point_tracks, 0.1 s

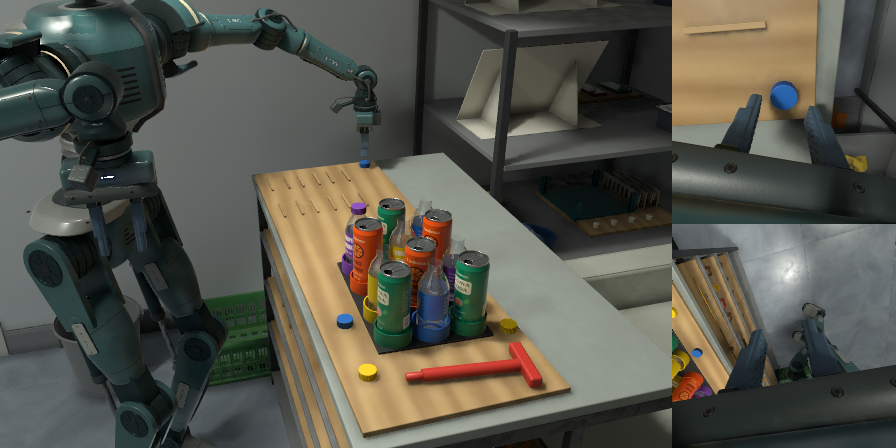R -286 25 892, 2 89 46, -97 12 -19, 36. L 82 -215 1918, 2 89 46, 3 -46 89, 44. Base. Camera 763, -2 -89 -46
0: (106.2, 158.8, 0.837)
1: (143.9, 239.1, 0.898)
2: (100.5, 244.5, 0.887)
10: (363.7, 108.3, 1.862)
11: (363.4, 144.5, 1.946)
12: (363.6, 152.5, 1.889)
base: (0.000, 0.000, 0.000)

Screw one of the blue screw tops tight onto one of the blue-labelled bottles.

10: (363.8, 110.4, 1.865)
11: (363.6, 146.5, 1.949)
12: (363.7, 154.5, 1.892)
